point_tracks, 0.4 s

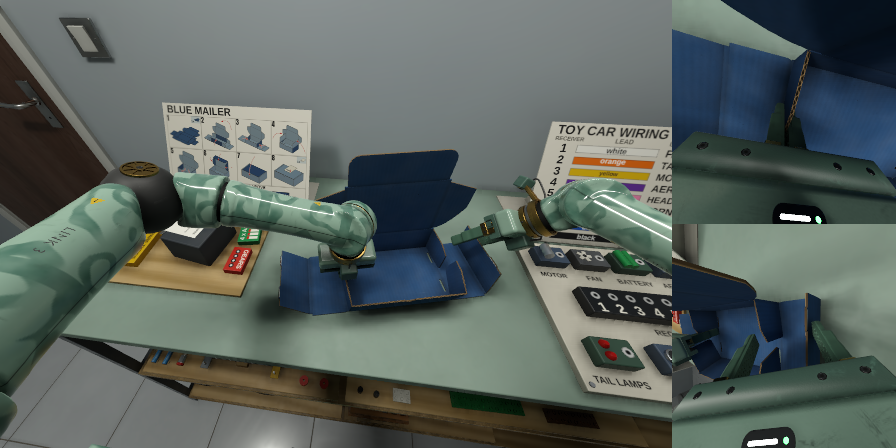R 304 38 565, -49 34 80, 87 9 49, 75. L 19 114 585, -2 52 85, 99 -9 7, 2. Base. Head 8 46. Camera 1320, 0 -70 -71
0: (526.5, 221.5, 0.469)
1: (455.0, 238.7, 0.542)
2: (480.4, 240.9, 0.588)
10: (345.8, 249.6, 0.483)
11: (347.7, 270.9, 0.586)
12: (338.5, 271.9, 0.585)
base: (0.000, 0.000, 0.000)
head: (0.143, 0.798)

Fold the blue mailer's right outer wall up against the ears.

0: (507.6, 222.6, 0.462)
1: (438.5, 239.1, 0.538)
2: (464.1, 240.8, 0.582)
10: (344.8, 251.9, 0.492)
11: (346.3, 273.0, 0.595)
12: (338.0, 273.9, 0.593)
